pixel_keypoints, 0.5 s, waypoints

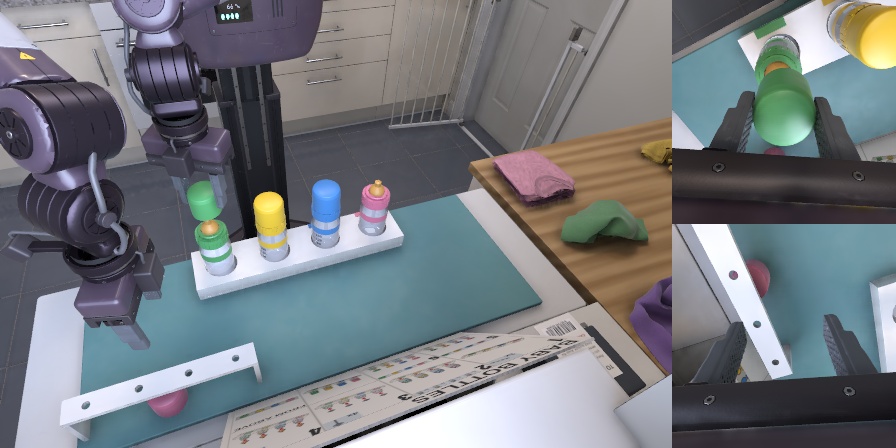R -253 122 534, -2 68 74, -9 -73 67, 64. L -210 -43 637, -3 67 74, 98 15 -9, 47. Base. Camera 670, 3 -68 -73

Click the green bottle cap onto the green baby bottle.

R277557505304682504318599503 L346373517382468515348462513 B500500500
